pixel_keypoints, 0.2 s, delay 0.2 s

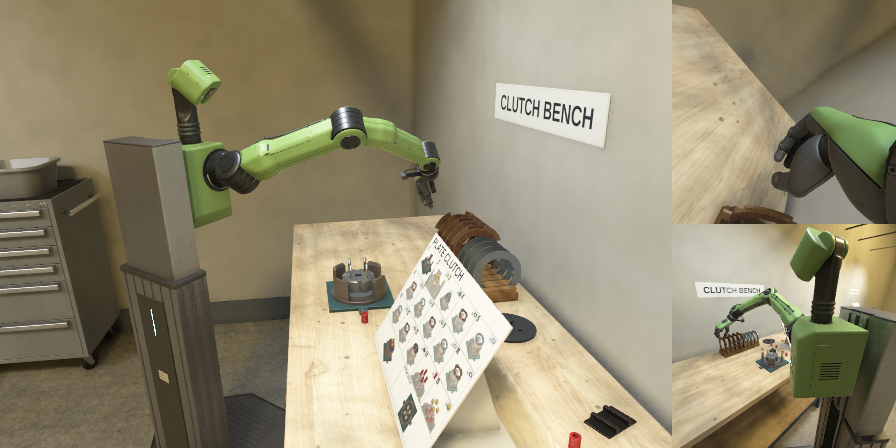R 306 -69 1593, 32 86 40, -9 -40 91, 13, tips 15 33 124, 24 61 125, 6 61 125, -10 41 66. Base. Camera 646, -5 -95 -32

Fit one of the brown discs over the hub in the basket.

R587429487601478488599475483t500500500r500500500 B500500500
